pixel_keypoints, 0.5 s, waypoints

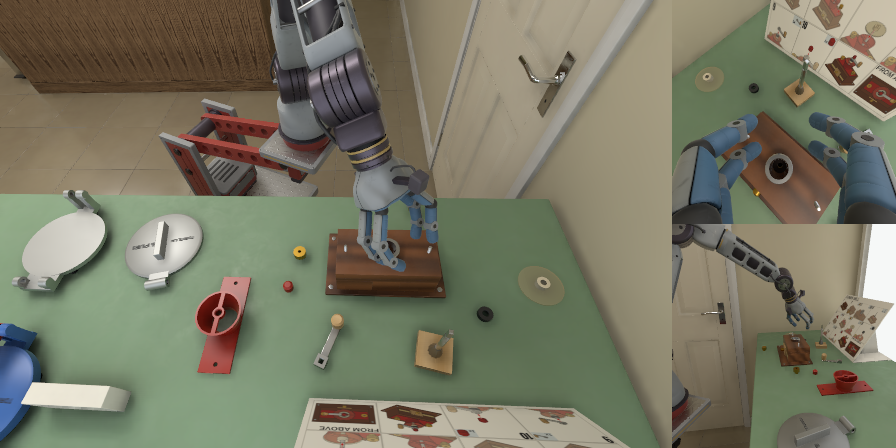R 114 35 502, 40 82 40, -77 54 -35, 57, tips 19 -37 147, 18 36 146, -18 37 147, -18 -36 147. Camera 593, -4 -58 -81

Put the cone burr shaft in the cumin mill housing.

R592501351632597346585637353t500500499i500500500m500499500r500499500
